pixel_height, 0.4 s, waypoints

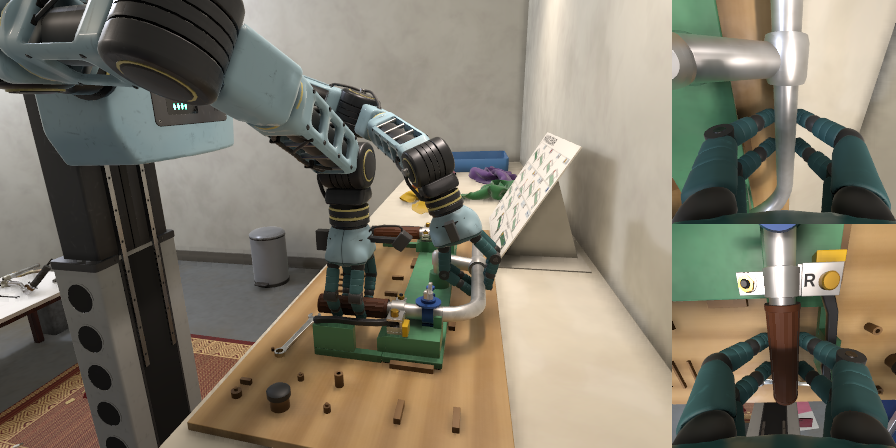R 9 298 595, -1 100 0, -33 0 -95, 23, tips 18 -20 131, 19 20 131, -19 21 131, -19 -19 131. L 224 297 663, 36 93 -12, 88 -38 -29, 15, tips 18 16 130, 19 -15 130, -19 -14 130, -19 16 130. Base. Camera 364, -2 26 96, 100 6 0

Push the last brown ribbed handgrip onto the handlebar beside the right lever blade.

R351305066500500500510t500495500i500505500m500505500r500494500 L475281066500500500485t500478489i500532480m500534479r500465477 B500500500
